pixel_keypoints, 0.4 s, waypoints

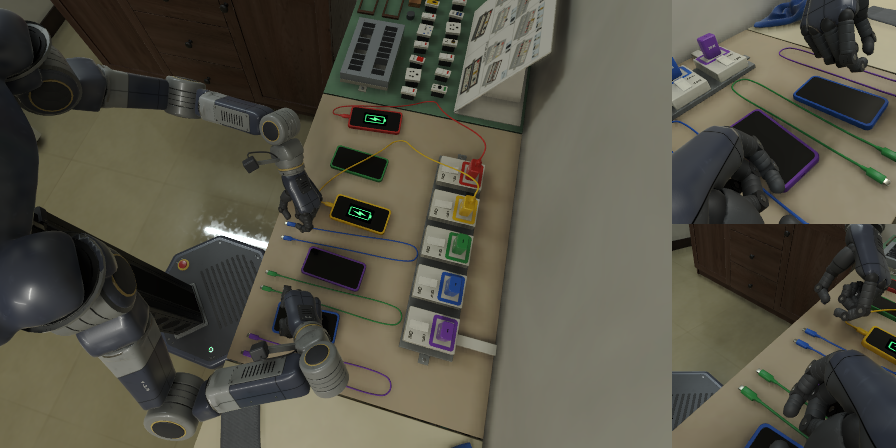R -117 198 816, -41 33 85, -1 -93 36, 10, tips 17 28 107, 18 64 108, 6 43 75, -10 40 66, -22 39 60. L -105 -1 904, -28 61 74, -72 -64 26, 10, tips 18 -29 107, 18 -65 108, 6 -43 74, -10 -40 67, -21 -39 60. Base. Camera 920, -4 -36 -93

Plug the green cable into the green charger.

R464620500446641502446624499t501500500i500500500m500500501r500500500l500500500 L464472475447501488450516485t500500500i500500500m500500501r500500500l500500500 B500500500
